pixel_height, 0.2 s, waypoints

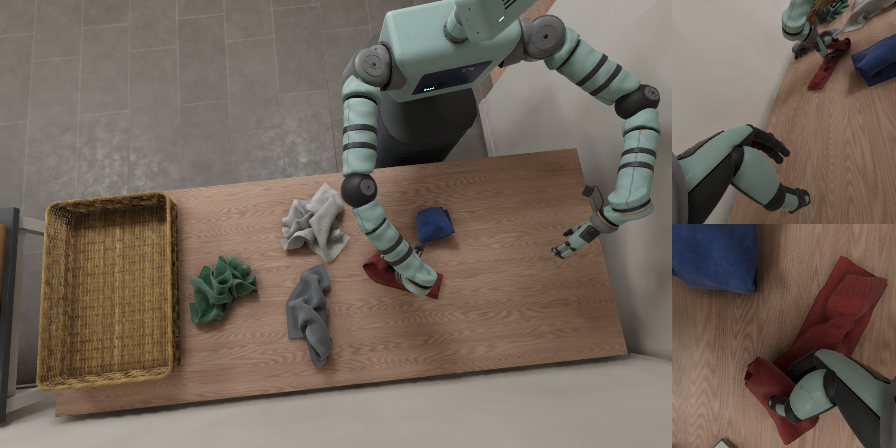R 134 1151 121, -69 50 52, 40 86 -31, 7, tips 14 31 103, 18 50 104, 3 51 104. L 628 1036 152, 0 100 0, 61 0 79, 46, tips 13 -10 105, 18 -69 106, 3 -69 106. Base. Camera 1186, -1 98 20, 100 1 0

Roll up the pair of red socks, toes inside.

R383257036499501499505t499494501i500504501m500503501 L561241150500500500501t500500500i500500500m500500500
